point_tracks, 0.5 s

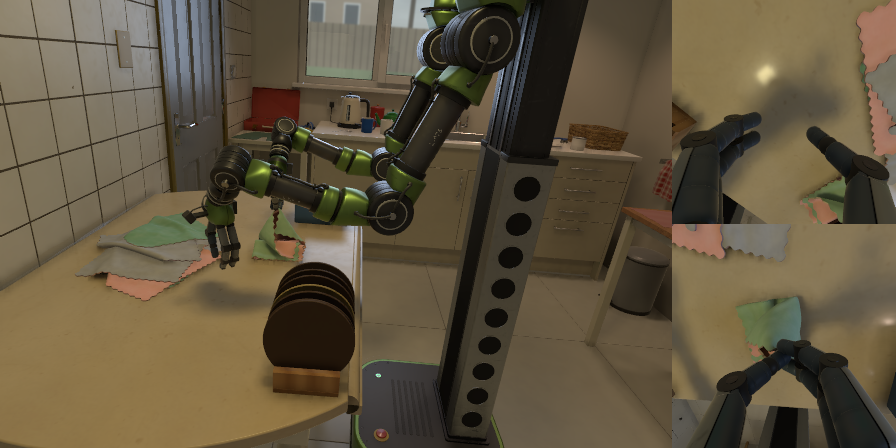R -188 -59 1295, -8 97 21, 6 -21 98, 0, tips 0 -1 145, 12 1 146, -12 2 147. L -272 77 979, -5 94 33, -64 -28 72, 50, tips 0 34 145, 12 -33 147, -12 -33 147. Base. Camera 1342, 6 -93 -36
0: (276.9, 165.7, 1.269)
1: (274.5, 204.6, 1.285)
2: (275.7, 203.6, 1.305)
3: (0.000, -0.001, 0.145)
4: (0.012, 0.001, 0.146)
5: (-0.012, 0.002, 0.147)
10: (218.0, 207.2, 0.940)
11: (213.9, 250.8, 1.004)
12: (226.8, 260.7, 0.954)
13: (0.000, 0.034, 0.145)
14: (0.012, -0.033, 0.147)
15: (-0.012, -0.033, 0.147)
base: (0.000, 0.000, 0.000)

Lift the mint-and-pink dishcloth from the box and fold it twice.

0: (278.1, 166.5, 1.293)
1: (275.3, 204.8, 1.304)
2: (276.7, 204.0, 1.324)
3: (0.000, 0.020, 0.131)
4: (0.012, -0.015, 0.136)
5: (-0.012, -0.018, 0.136)
10: (245.6, 197.7, 1.057)
11: (244.3, 239.3, 1.116)
12: (250.2, 246.4, 1.054)
13: (0.000, 0.033, 0.146)
15: (-0.012, -0.034, 0.147)
